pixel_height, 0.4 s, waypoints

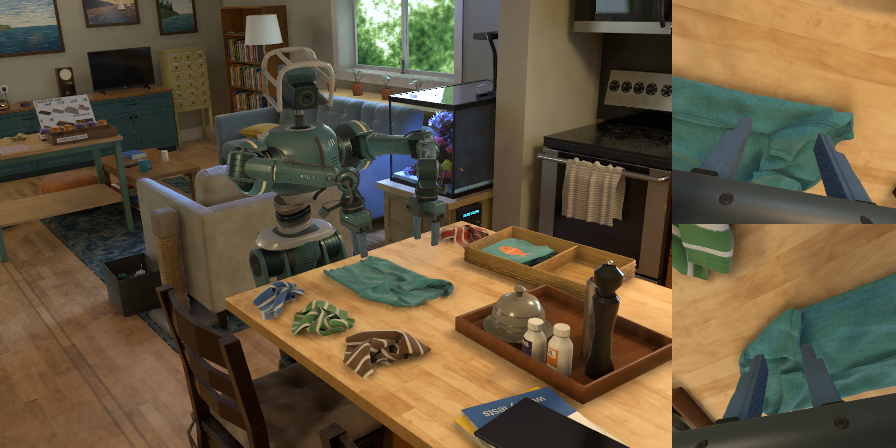R 36 699 1738, 12 99 -6, -40 10 91, 34. L 232 709 1841, -2 100 -1, 59 0 -81, 62. Base. Camera 843, -2 33 94, 100 5 0

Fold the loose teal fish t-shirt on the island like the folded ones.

R362275061493524492500 L411272049501500498500 B500500500
